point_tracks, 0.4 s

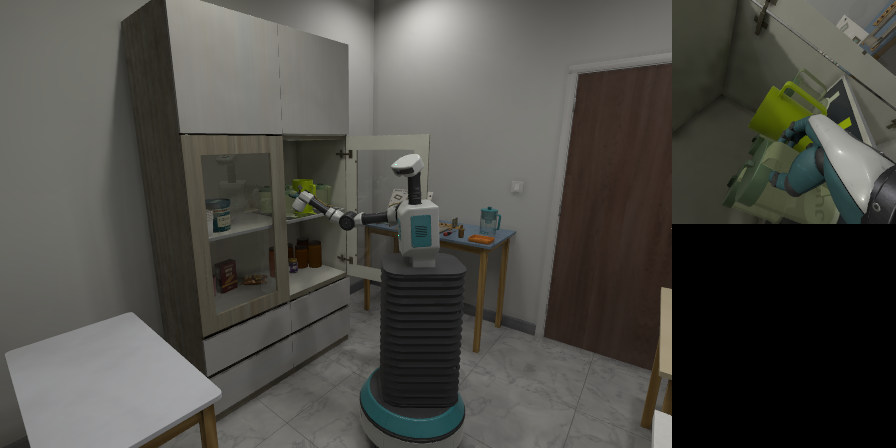R -278 -192 2284, -69 -26 67, 71 -13 69, 40, tips 15 19 125, 23 74 125, 6 74 125, -10 40 65, -22 40 57. Base. Camera 1558, -1 -97 -23
0: (304.2, 197.5, 2.204)
1: (288.9, 194.1, 2.264)
2: (296.1, 193.4, 2.305)
3: (0.015, 0.019, 0.125)
4: (0.023, 0.074, 0.125)
5: (0.006, 0.074, 0.125)
6: (-0.010, 0.040, 0.065)
7: (-0.022, 0.040, 0.057)
base: (0.000, 0.000, 0.000)

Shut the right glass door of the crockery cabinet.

0: (305.3, 197.6, 2.197)
1: (289.7, 194.1, 2.256)
2: (297.5, 193.4, 2.300)
3: (0.015, 0.018, 0.124)
4: (0.023, 0.076, 0.125)
5: (0.006, 0.077, 0.125)
6: (-0.010, 0.040, 0.067)
7: (-0.021, 0.039, 0.059)
base: (0.000, 0.000, -0.001)
